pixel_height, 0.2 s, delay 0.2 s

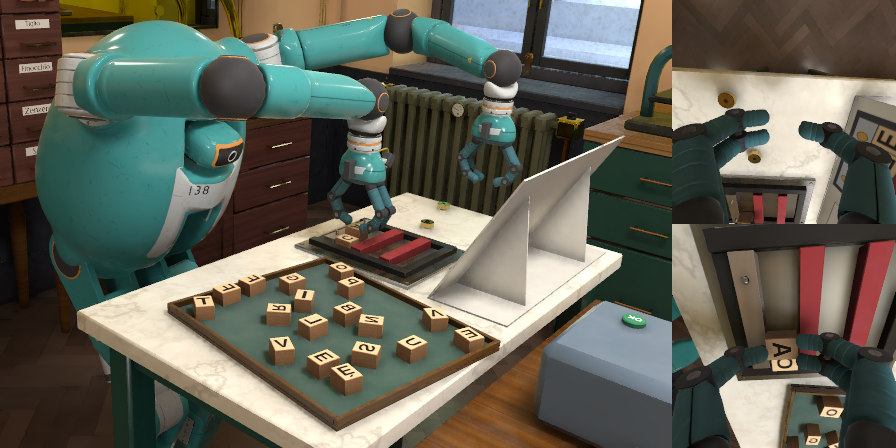R 69 480 1299, 0 100 -1, 77 0 -63, 27, tips 0 -25 130, 12 20 131, -12 20 131. L 336 443 1499, 0 100 1, 78 1 -63, 28, tips 0 23 130, 12 -22 131, -12 -22 131. Base. Camera 523, 2 34 94, 100 -6 0

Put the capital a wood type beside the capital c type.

R357231035500500500485t500510495i500491496m500492497 L486183080500500500499t500501500i500500500m500500500 B500500500
